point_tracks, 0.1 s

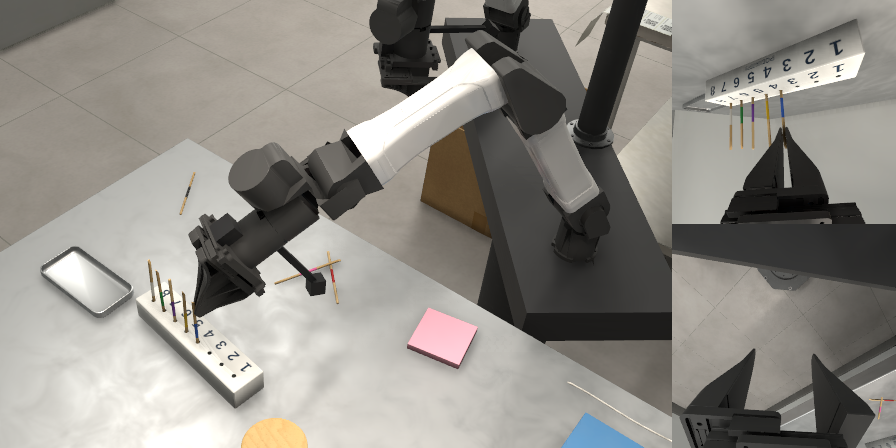R 157 -220 1394, -8 73 68, 9 68 -73, 75. L -170 107 1033, -80 59 11, 39 64 -67, 5. Camera 885, 4 -73 -68
0: (437.4, 33.1, 1.313)
1: (421.7, 80.1, 1.428)
2: (431.0, 111.3, 1.359)
10: (275.9, 251.5, 1.020)
11: (204.3, 313.9, 1.025)
12: (199.0, 300.3, 1.041)

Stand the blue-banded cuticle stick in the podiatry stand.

0: (437.4, 33.2, 1.313)
1: (421.7, 80.1, 1.428)
2: (431.0, 111.3, 1.359)
10: (275.8, 251.6, 1.020)
11: (205.8, 317.8, 1.020)
12: (197.6, 296.8, 1.046)
